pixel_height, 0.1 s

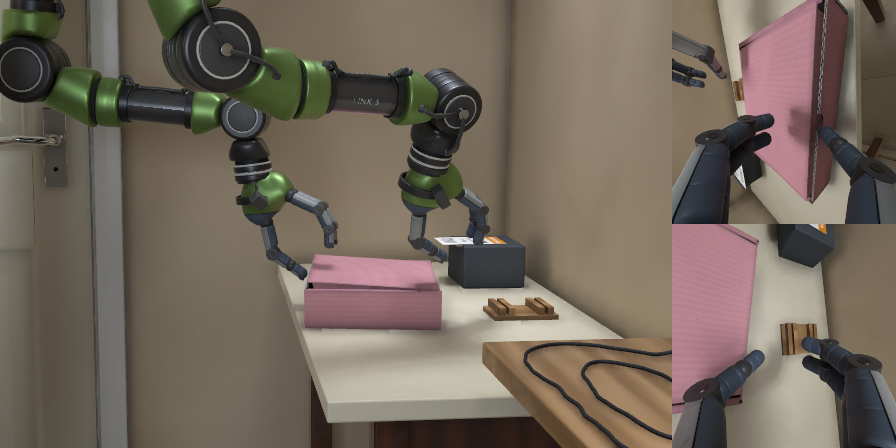R 183 247 1523, 40 79 47, 86 -51 11, 41, tips 0 -30 146, 12 27 147, -12 27 146. L -24 269 1598, 73 68 -12, -67 74 13, 52, tips 0 49 147, 12 -19 146, -12 -21 146. Base. Camera 366, 0 14 99, 100 -1 0

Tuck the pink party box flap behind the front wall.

R445242125500485500499t500501500i500500500m500499500 L334231113500492493498t500489499i500497501m500499500 B500500500
